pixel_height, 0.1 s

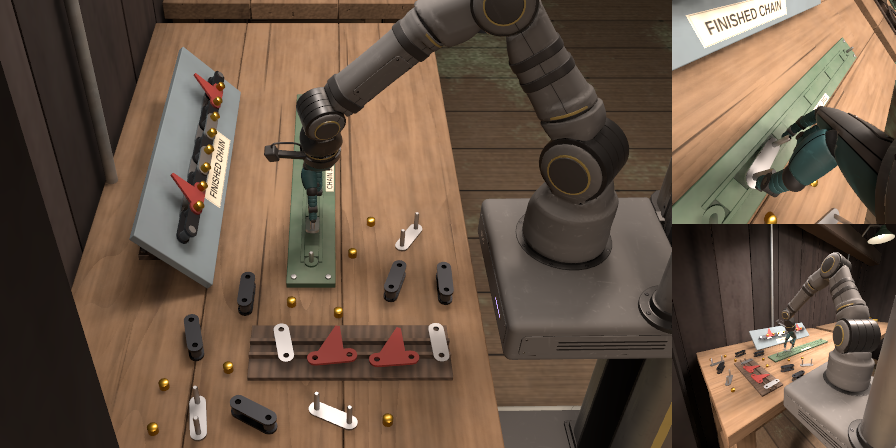R -36 931 1065, 0 93 -37, -2 37 93, 37, tips 13 4 104, 12 71 105, 5 37 56. Base. Camera 984, 0 67 74, 100 0 0

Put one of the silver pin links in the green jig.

R312209051511500500485t500506500i500494500m500500500 B500500500
